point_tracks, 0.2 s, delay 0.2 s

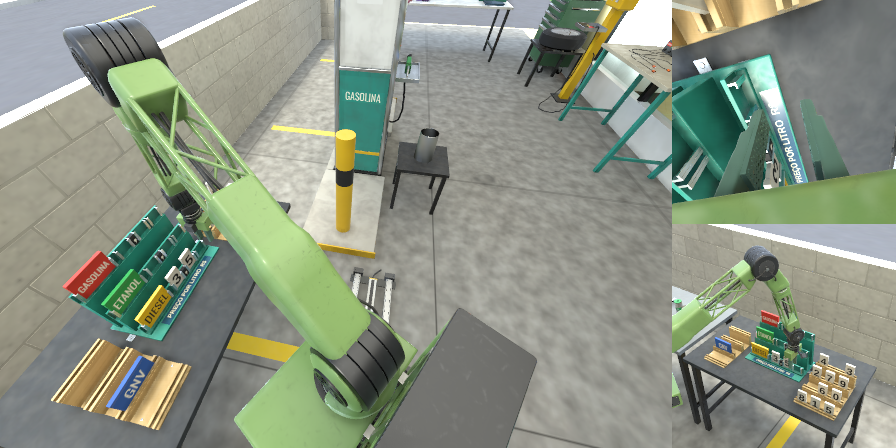R -518 60 1075, 0 66 75, 98 16 -14, 34. Base. Camera 966, 0 -66 -75
0: (194.1, 217.8, 0.986)
1: (199.7, 236.9, 1.079)
2: (211.9, 239.2, 1.072)
base: (0.000, 0.000, 0.000)

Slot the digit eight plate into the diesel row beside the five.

0: (219.9, 207.3, 1.027)
1: (223.3, 226.6, 1.121)
2: (235.2, 228.8, 1.113)
